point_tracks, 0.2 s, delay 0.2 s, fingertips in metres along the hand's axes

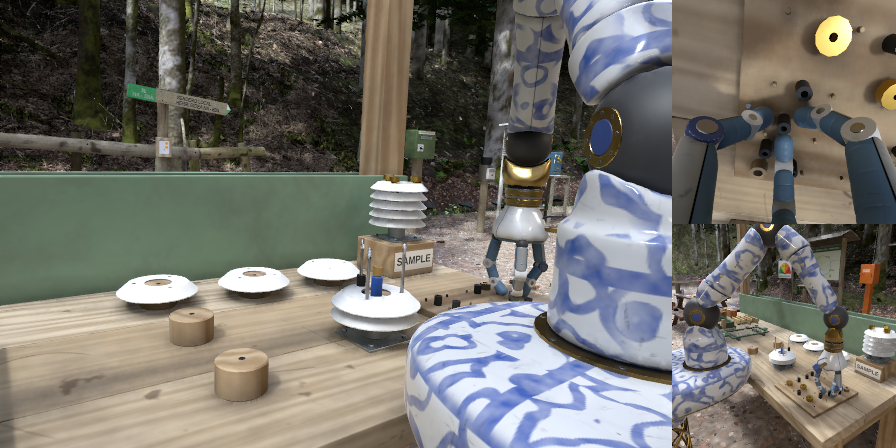R 309 115 845, -4 99 16, -96 1 -30, 21, tips 0 -19 146, 16 9 146, -16 9 146. Camera 266, 4 -99 -16
0: (519.6, 221.0, 0.826)
1: (522.7, 288.6, 0.851)
2: (502.6, 289.8, 0.839)
3 thumb: (0.000, -0.019, 0.146)
4 index: (0.016, 0.009, 0.146)
5 middle: (-0.016, 0.009, 0.146)

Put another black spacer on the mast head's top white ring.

0: (519.5, 222.2, 0.825)
1: (521.0, 289.7, 0.850)
2: (504.2, 290.8, 0.840)
3 thumb: (0.000, -0.014, 0.146)
4 index: (0.013, 0.007, 0.146)
5 middle: (-0.012, 0.007, 0.146)
